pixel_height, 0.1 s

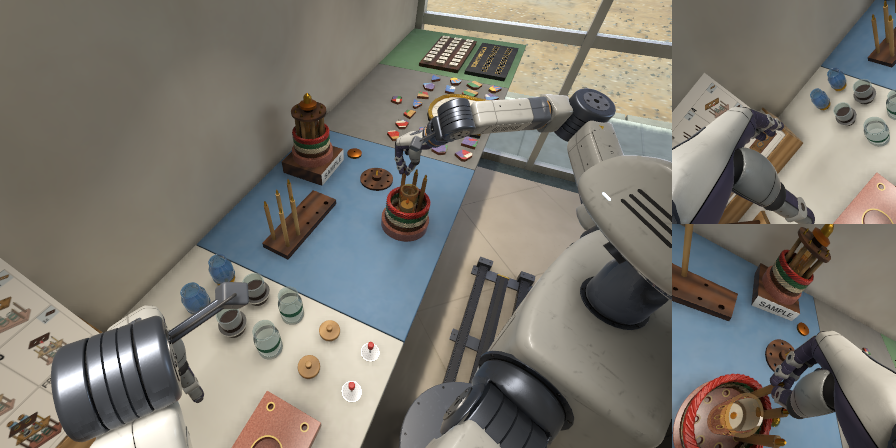R 173 613 753, 0 100 0, -62 0 78, 0, tips 15 40 124, 24 52 125, 6 55 125, -10 40 63, -21 40 56. L -230 462 181, 0 100 0, 68 0 -73, 96, tips 15 12 123, 21 -106 124, 4 -106 125, -13 -107 122, -28 -104 102. Base. Camera 792, -2 74 67, 100 3 0

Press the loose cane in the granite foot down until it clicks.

R404171170500500500500t500505498i499497499m500496498r500500498l500500498 L174358329 B500500500
